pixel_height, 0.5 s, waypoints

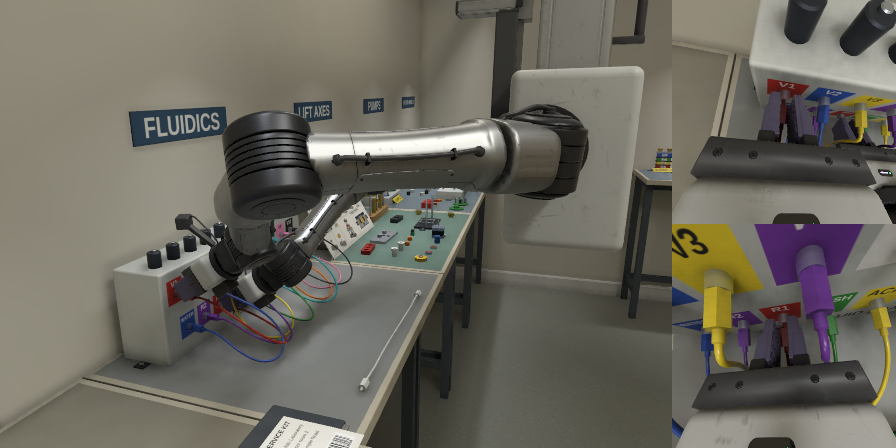R -234 424 1000, -76 58 29, 36 0 93, 13. L -283 344 874, -76 57 29, 36 0 93, 13. Base. Camera 494, -1 25 97, 100 2 0

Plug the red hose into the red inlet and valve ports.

R226296074501500502487 L181287151500500500487 B500500500
